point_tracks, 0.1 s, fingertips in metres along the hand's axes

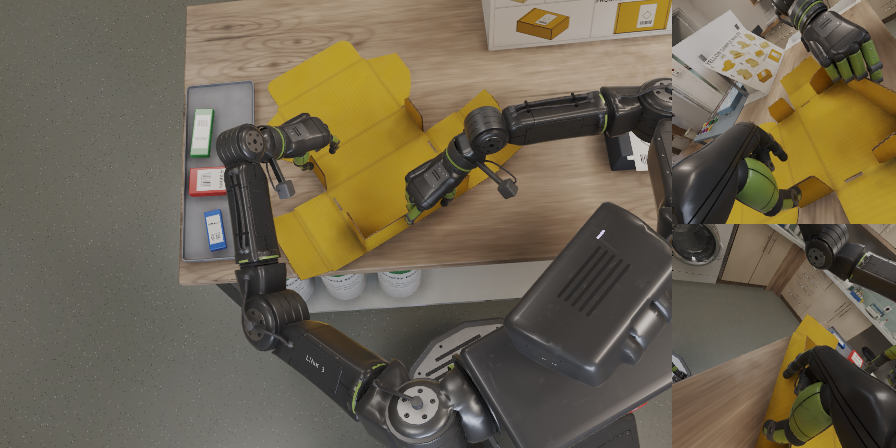R 176 -25 1335, 3 37 93, -87 47 -16, 40, tips 15 9 125, 15 85 125, 7 43 73, -10 41 66, -21 39 60. L -29 -129 1343, 19 25 95, -82 58 1, 23, tips 15 -20 125, 15 -72 126, 6 -43 74, -10 -41 66, -22 -39 60. Base. Camera 2179, -10 -32 -94
0: (433.2, 183.8, 1.223)
1: (440.1, 202.8, 1.339)
2: (413.6, 217.4, 1.330)
3 thumb: (0.015, 0.009, 0.125)
4 index: (0.015, 0.085, 0.125)
5 middle: (0.007, 0.043, 0.073)
6 ring: (-0.010, 0.041, 0.066)
7 little: (-0.021, 0.039, 0.060)
10: (305.9, 132.5, 1.229)
11: (311.0, 162.5, 1.343)
12: (329.1, 149.6, 1.343)
13 thumb: (0.015, -0.020, 0.125)
14 index: (0.015, -0.072, 0.126)
15 middle: (0.006, -0.043, 0.074)
16 ring: (-0.010, -0.041, 0.066)
17 little: (-0.022, -0.039, 0.060)
base: (0.000, 0.000, 0.000)

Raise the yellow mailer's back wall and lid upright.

0: (431.1, 187.3, 1.242)
1: (441.1, 205.7, 1.357)
2: (414.6, 220.6, 1.349)
5 middle: (0.006, 0.046, 0.083)
7 little: (-0.021, 0.039, 0.059)
10: (294.7, 130.9, 1.234)
11: (302.2, 159.9, 1.348)
12: (318.5, 148.1, 1.348)
13 thumb: (0.015, -0.024, 0.123)
14 index: (0.016, -0.064, 0.124)
